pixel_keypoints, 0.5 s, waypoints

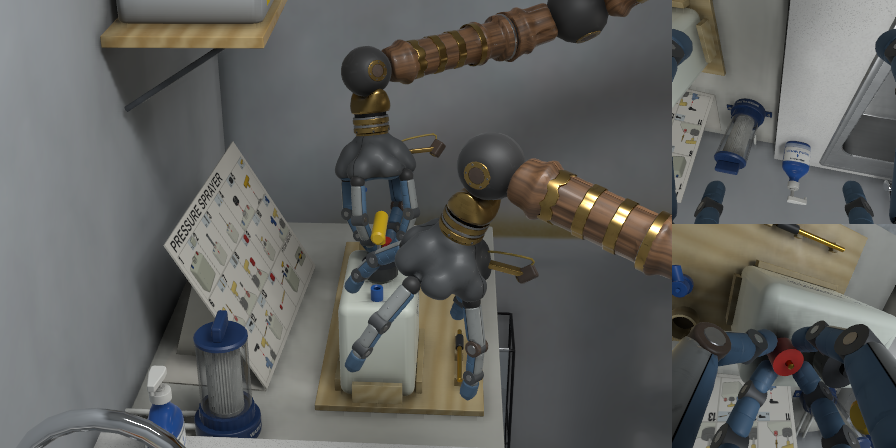R 78 28 1869, 10 98 16, -55 19 -81, 27, tips 0 -23 179, 24 0 180, 1 24 179, -22 1 180. L 99 147 1503, -31 77 56, 67 59 -45, 195, tips 0 110 179, 110 0 179, 0 -110 179, -110 0 179. Base. Camera 1084, -3 -89 -45

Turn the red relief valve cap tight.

R556420498554526492538524508t500511495i483500490m499485492r514499492 L605562500i500500500r500500500
